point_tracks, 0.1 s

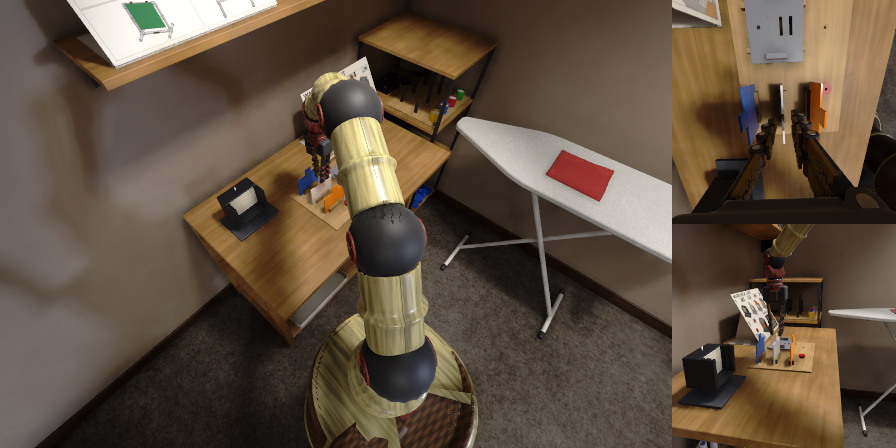R -57 -187 1104, 0 58 82, 76 53 -38, 24. Camera 945, 0 -57 -82
0: (318.1, 148.2, 1.006)
1: (315.5, 170.5, 1.112)
2: (324.1, 176.0, 1.096)

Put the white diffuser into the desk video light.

0: (318.1, 151.8, 1.019)
1: (317.7, 174.9, 1.121)
2: (321.6, 177.4, 1.113)
